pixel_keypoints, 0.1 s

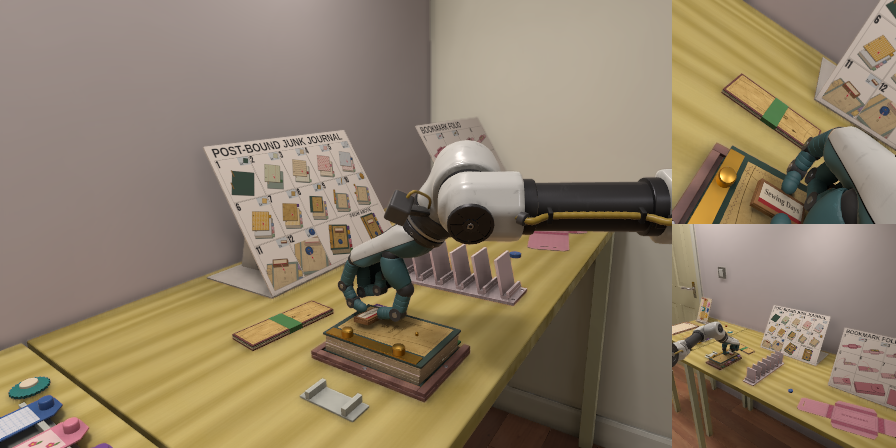R 49 125 611, -5 98 20, -74 -17 65, 9, tips 17 30 106, 19 63 109, 7 46 63, -10 43 56, -22 42 51. Base. Camera 1092, -5 -97 -25

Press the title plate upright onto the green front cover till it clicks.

R542509499542644503531637494t501507497i501490496m500499501r500500500l501500500 B500500500
